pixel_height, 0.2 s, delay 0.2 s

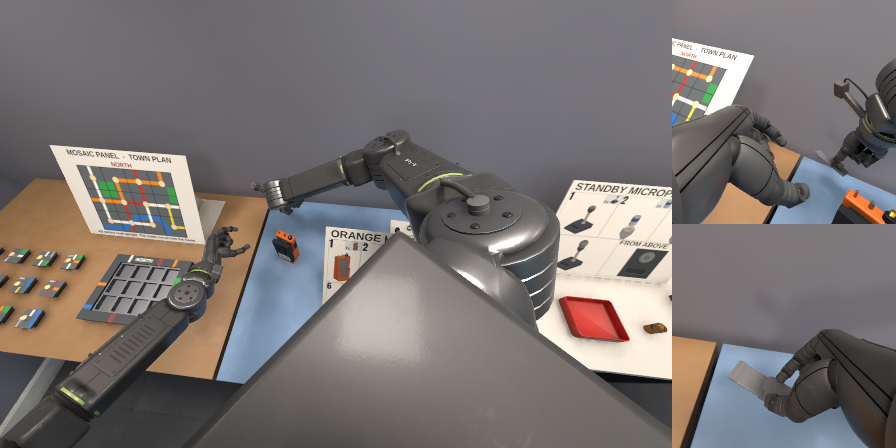R -170 651 490, -35 94 3, 48 16 86, 8, tips 13 24 104, 13 51 105, 6 38 52, -9 34 48, -18 34 44. L -259 570 320, 57 53 63, 62 22 -75, 31, tips 13 -10 105, 13 -70 105, 5 -37 63, -9 -34 56, -18 -33 50. Base. Head -45 57. Camera 738, 0 84 54, 100 0 0

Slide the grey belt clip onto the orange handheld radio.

R285206127466547528492t502515495i502486495m500500500r501499501l500500500 L228223247537524530487t500490499i500513499m500500499r500500499l500500500 B500500500 E501500
